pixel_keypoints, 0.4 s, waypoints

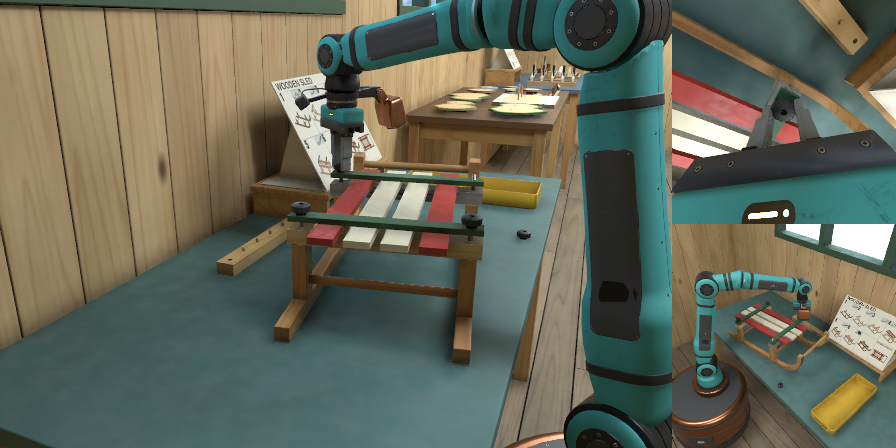R 11 -130 1249, 0 95 32, -46 -29 84, 29. Camera 482, 0 -95 -33

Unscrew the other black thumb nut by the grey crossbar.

R505323499509408515499407484
